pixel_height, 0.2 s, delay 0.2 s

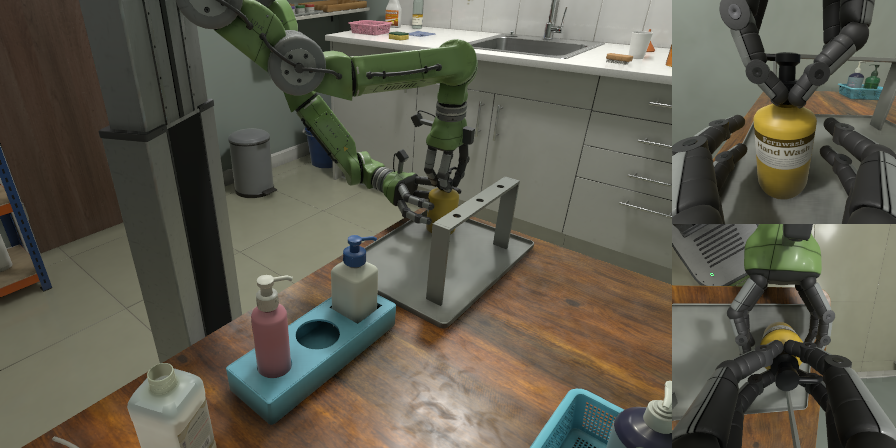R 229 435 970, 3 99 10, 66 -10 75, 0, tips 18 -8 147, 18 8 147, -18 14 146, -18 -15 147. L 227 494 974, 71 7 -70, -70 -1 -72, 88, tips 18 52 147, 18 -52 147, -18 -52 147, -18 52 146. Base. Camera 558, -1 48 87, 100 2 0

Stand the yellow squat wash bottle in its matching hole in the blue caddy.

R442163168500500500500t500509496i500490495m500488496r500512496 L422196068500500500501t500500500i500499500m500499500r500500500 B500500500
